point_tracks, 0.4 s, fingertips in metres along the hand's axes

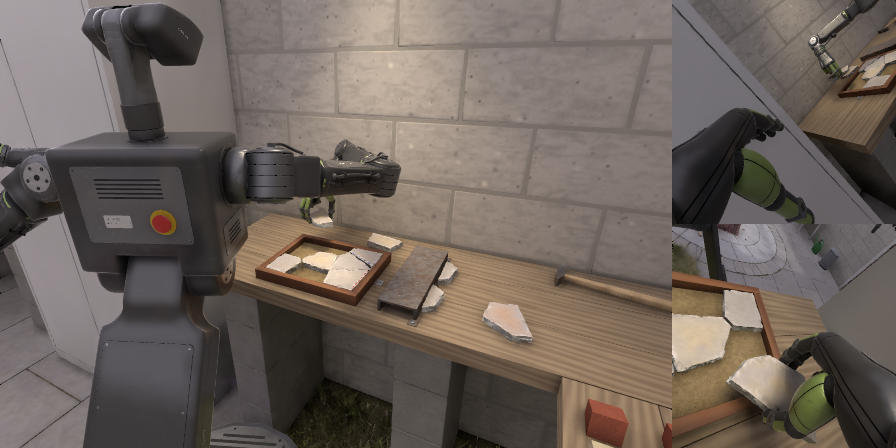R -53 -22 1264, 3 92 40, -94 16 -30, 54, tips 15 12 124, 24 81 125, 7 82 125, -10 42 56, -22 42 52. L -750 -114 1090, 43 70 57, -75 63 -20, 96, tips 15 12 123, 21 -106 124, 4 -106 125, -13 -107 122, -28 -104 102. Base. Camera 603, -2 -91 -41
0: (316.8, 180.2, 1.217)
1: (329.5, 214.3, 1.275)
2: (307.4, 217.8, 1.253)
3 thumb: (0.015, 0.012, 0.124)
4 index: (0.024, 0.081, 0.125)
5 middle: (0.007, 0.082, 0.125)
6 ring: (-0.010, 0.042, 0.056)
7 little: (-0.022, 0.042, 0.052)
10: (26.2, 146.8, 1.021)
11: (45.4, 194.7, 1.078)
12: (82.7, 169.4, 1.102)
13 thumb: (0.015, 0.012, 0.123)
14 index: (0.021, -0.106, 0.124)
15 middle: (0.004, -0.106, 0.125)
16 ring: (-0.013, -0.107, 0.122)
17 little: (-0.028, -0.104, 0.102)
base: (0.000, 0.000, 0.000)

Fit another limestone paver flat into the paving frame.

0: (317.7, 182.2, 1.193)
1: (326.3, 215.9, 1.260)
2: (312.7, 221.6, 1.221)
3 thumb: (0.018, 0.053, 0.113)
4 index: (0.022, 0.060, 0.122)
5 middle: (0.006, 0.060, 0.119)
7 little: (-0.021, 0.041, 0.052)
10: (26.1, 146.9, 1.021)
11: (45.3, 194.8, 1.078)
12: (82.6, 169.4, 1.101)
